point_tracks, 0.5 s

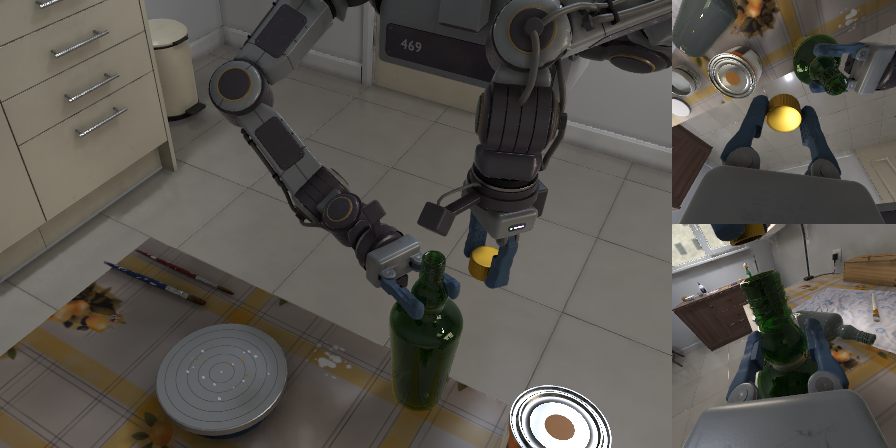R 119 89 803, 56 53 -63, -83 37 -43, 43. L 163 39 703, 0 76 65, -31 -62 72, 34. Base. Camera 793, -1 -76 -65
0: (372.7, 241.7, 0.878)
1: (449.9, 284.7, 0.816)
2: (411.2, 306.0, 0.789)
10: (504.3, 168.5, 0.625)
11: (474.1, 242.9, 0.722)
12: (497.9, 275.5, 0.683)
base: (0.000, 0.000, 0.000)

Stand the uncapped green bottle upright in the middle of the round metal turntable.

0: (374.2, 210.8, 0.843)
1: (452.0, 254.9, 0.779)
2: (417.6, 272.8, 0.756)
10: (504.2, 168.5, 0.625)
11: (481.2, 252.7, 0.710)
12: (490.1, 264.9, 0.695)
